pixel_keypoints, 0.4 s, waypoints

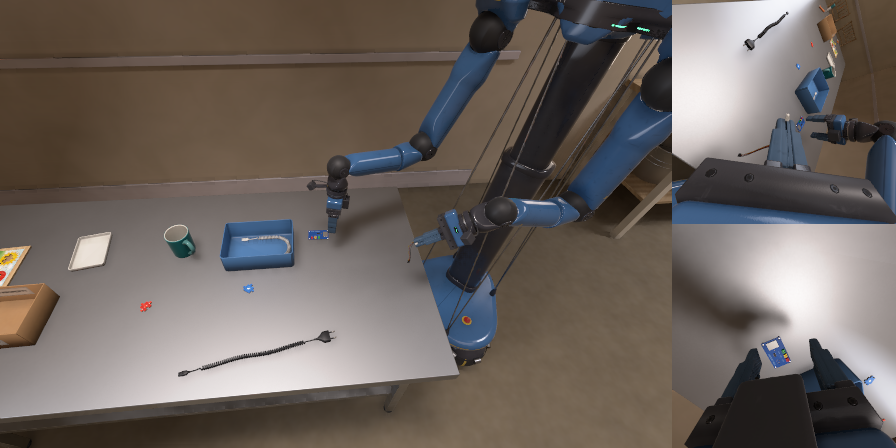R -9 -6 1145, -8 76 65, -13 63 -76, 70. L 237 49 921, -83 36 42, -42 -90 -6, 0. Base. Camera 941, 2 -68 -74

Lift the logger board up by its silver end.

R491460520489483524490509532 L623502500581522500582527500 B500500500
